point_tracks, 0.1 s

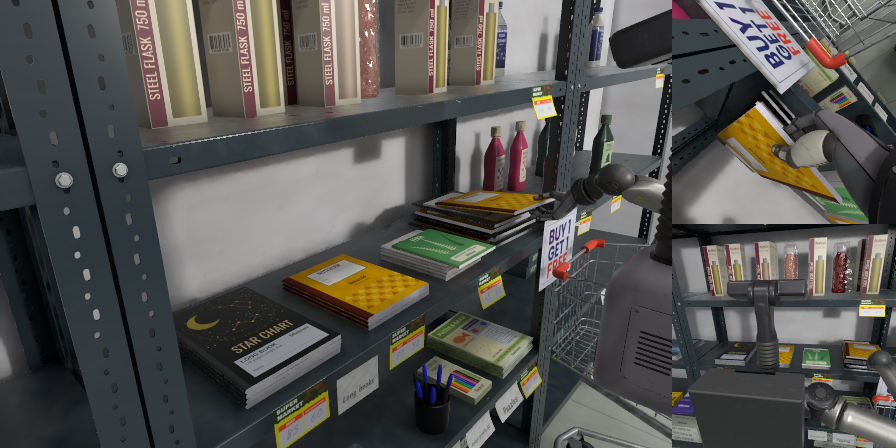R 508 -63 1188, -61 -30 74, 0 92 38, 4, tips 13 40 102, 17 55 105, 3 56 104, -11 55 102. Base. Camera 459, -5 -95 -32
0: (582.8, 211.7, 1.099)
1: (536.4, 193.8, 1.183)
2: (534.9, 202.5, 1.192)
3: (0.013, 0.040, 0.102)
4: (0.017, 0.055, 0.105)
5: (0.003, 0.056, 0.104)
6: (-0.011, 0.055, 0.102)
base: (0.000, 0.000, 0.000)

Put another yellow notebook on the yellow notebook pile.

0: (583.4, 209.1, 1.097)
1: (537.1, 190.4, 1.179)
2: (535.5, 197.8, 1.187)
3: (0.017, 0.066, 0.084)
4: (0.017, 0.037, 0.097)
5: (0.003, 0.048, 0.102)
6: (-0.010, 0.051, 0.100)
